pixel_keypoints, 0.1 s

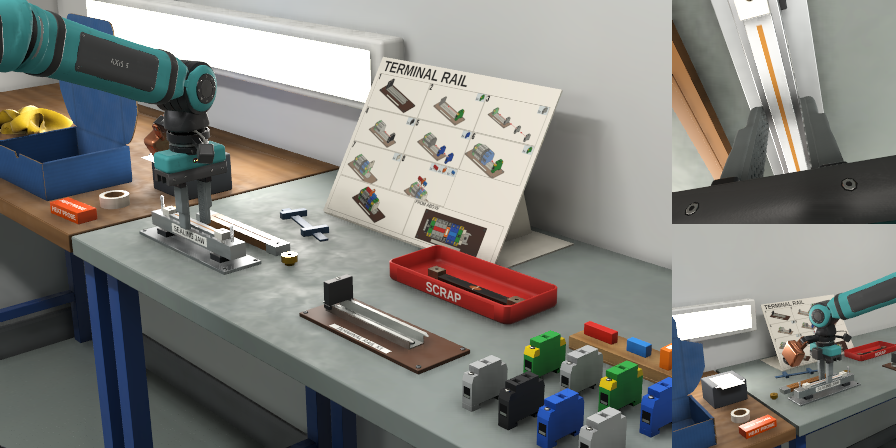R -234 -9 1860, 4 94 33, -78 23 -58, 28. Camera 635, -3 -95 -32

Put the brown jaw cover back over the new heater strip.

R354372497371472497347482497
